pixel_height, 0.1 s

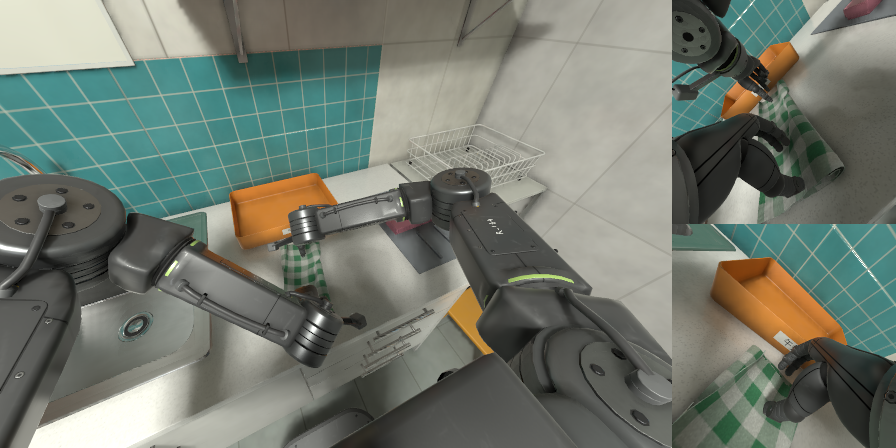R -102 503 415, 0 100 2, -30 -2 95, 44, tips 13 11 104, 20 68 105, 5 67 105, -9 34 55, -18 33 50. L -53 503 220, -1 100 3, 31 3 -95, 43, tips 12 -11 105, 20 -67 105, 5 -67 105, -8 -34 56, -18 -33 50. Base. Camera 536, 0 70 71, 100 0 0

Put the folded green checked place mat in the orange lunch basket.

R300250014500500500499t500501500i500499500m500499500r500500500l501500500 L309315014500501500499t500498500i500501500m500501500r500500500l500500500 B500500500
